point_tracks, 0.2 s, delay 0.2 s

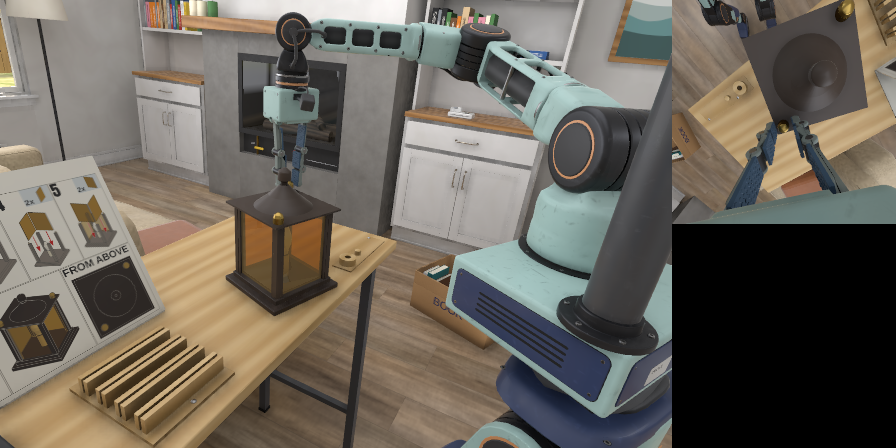R -100 -100 891, -7 91 40, -75 21 -63, 28. Base. Camera 1277, 8 -92 -39
0: (289.9, 118.8, 0.843)
1: (297.2, 174.4, 0.906)
2: (278.7, 177.7, 0.876)
base: (0.000, 0.000, 0.000)

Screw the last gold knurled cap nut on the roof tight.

0: (290.3, 119.3, 0.844)
1: (295.6, 174.1, 0.910)
2: (280.9, 178.8, 0.873)
